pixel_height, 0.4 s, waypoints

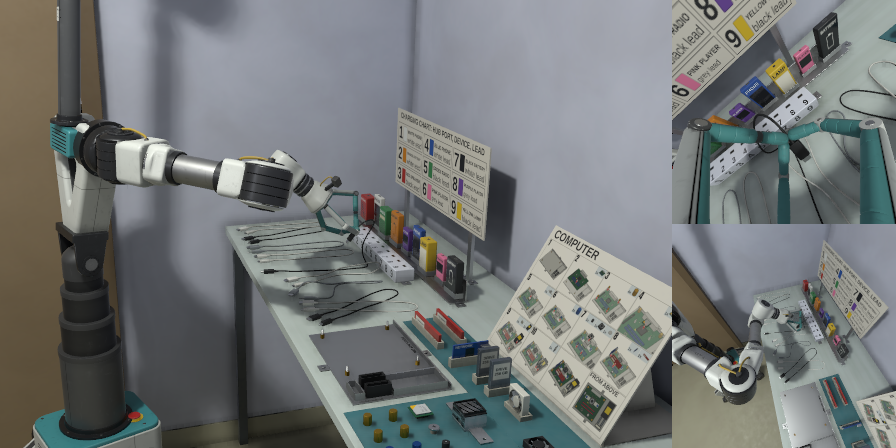R 82 678 1999, 74 65 17, -49 69 -52, 2, tips 0 -1 167, 10 6 168, -9 5 167. Base. Camera 796, 0 31 95, 100 -1 0

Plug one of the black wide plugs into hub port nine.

R399236115509499463498t500504498i494496497m504498498 B500500500
